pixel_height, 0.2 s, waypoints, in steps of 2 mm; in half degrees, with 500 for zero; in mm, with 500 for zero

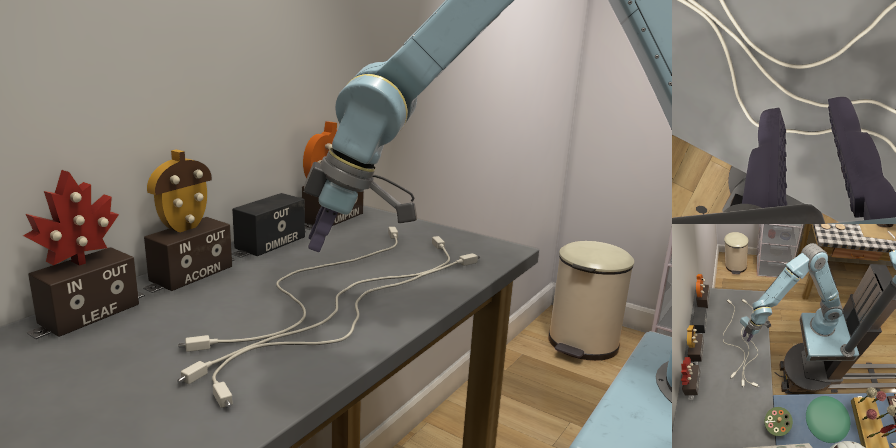R -24 301 779, -38 92 -1, -3 0 100, 25. Camera 1222, 0 34 94, 100 0 0

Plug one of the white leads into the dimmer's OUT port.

R284259451500493504500
